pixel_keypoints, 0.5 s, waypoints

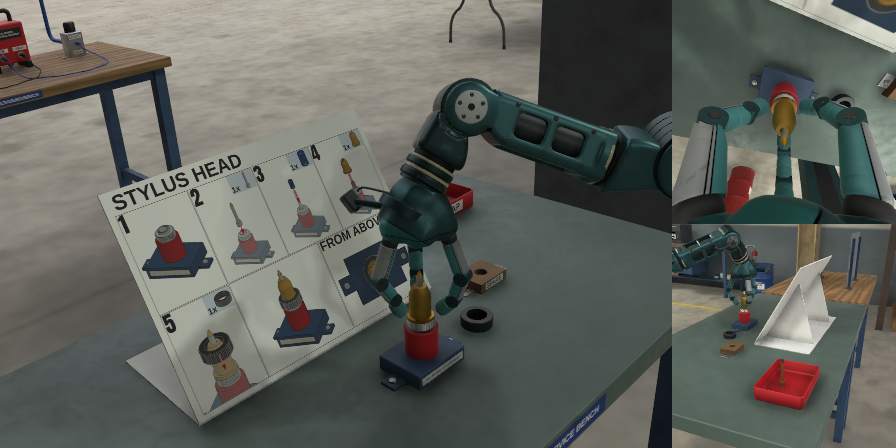R 106 93 913, 8 90 43, 87 -27 42, 43, tips 0 -30 152, 25 15 152, -25 15 152. Camera 1448, -8 -90 -43

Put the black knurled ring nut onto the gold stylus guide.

R583407475558558472611529482t500491500i508505500m492505500
